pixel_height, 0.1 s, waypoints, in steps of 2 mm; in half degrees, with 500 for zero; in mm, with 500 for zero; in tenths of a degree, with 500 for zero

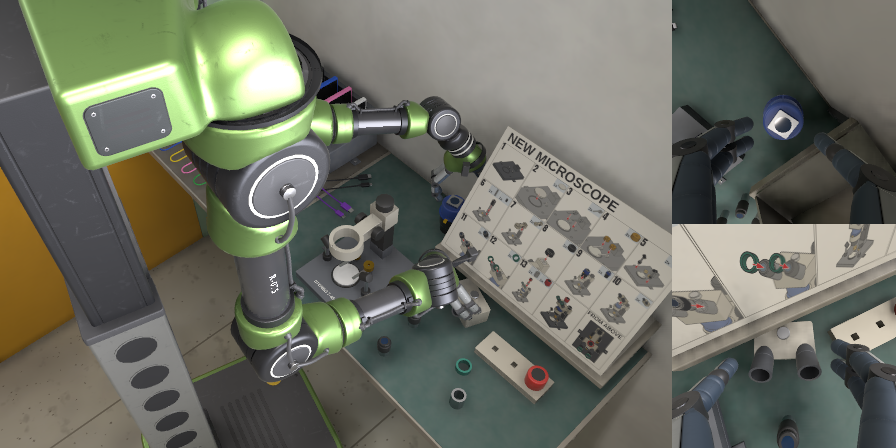R 254 1176 765, 48 86 19, 36 1 -93, 101, tips 0 -60 145, 12 58 147, -12 59 147. L 274 1136 1001, 0 100 0, 100 0 -9, 66, tips 0 42 145, 12 -41 147, -12 -41 147. Base. Camera 1991, 0 78 63, 100 0 0

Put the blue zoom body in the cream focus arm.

R459294396500503497501t500500500i500500500m500500500 L456192427500500500501t500500500i500499500m500500500 B500500500
